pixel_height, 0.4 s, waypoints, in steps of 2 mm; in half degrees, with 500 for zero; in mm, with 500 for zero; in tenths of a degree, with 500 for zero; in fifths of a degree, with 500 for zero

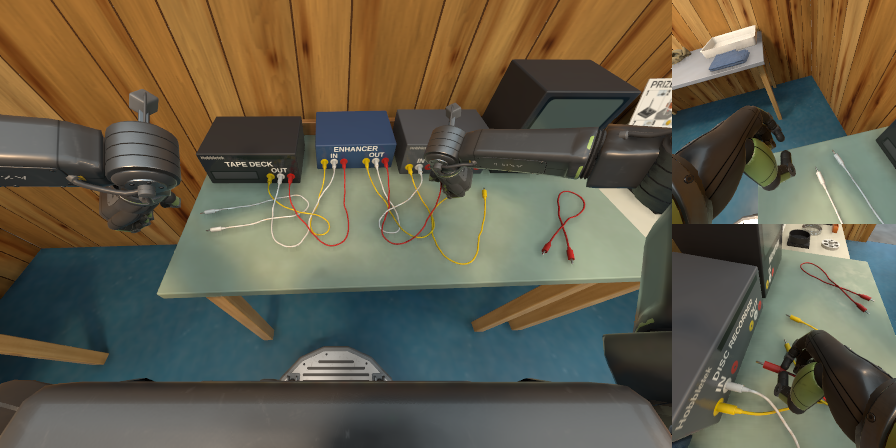R 289 461 478, -13 86 49, 97 22 -13, 0, tips 18 36 106, 19 53 108, 7 44 68, -10 41 60, -21 41 54. L -338 346 290, -7 92 39, 98 0 19, 7, tips 17 -31 106, 18 -63 108, 6 -44 74, -10 -40 66, -22 -39 60. Base. Head 0 54. Camera 1326, 0 81 59, 100 0 0

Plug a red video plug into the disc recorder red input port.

R429181420502486505500t500504498i500497498m500500499r500500500l500500500 L159207490500500500499t500499500i500500499m500500500r500500500l500500500 B500500500 E499500
